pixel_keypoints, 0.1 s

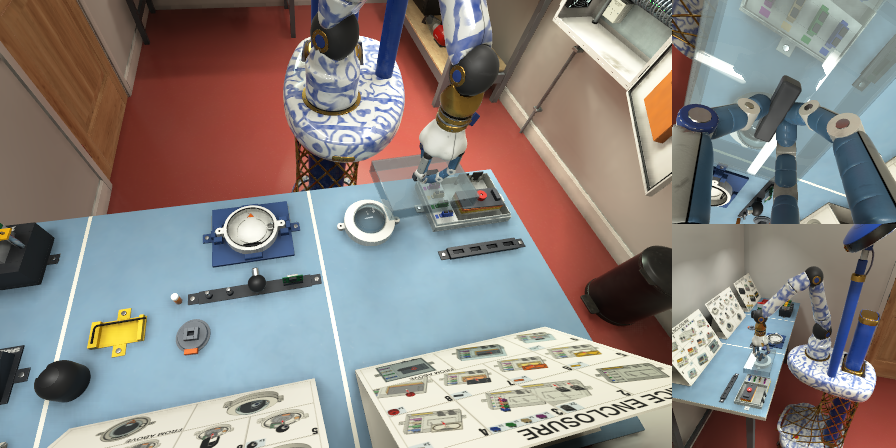R 203 -106 738, -6 55 84, 20 83 -53, 7, tips 0 -20 146, 5 5 146, -5 6 144. Base. Camera 1542, 6 -55 -84

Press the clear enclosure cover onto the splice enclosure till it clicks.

R639362522614413524621433515t499527484i478476477m524483478 B500500500
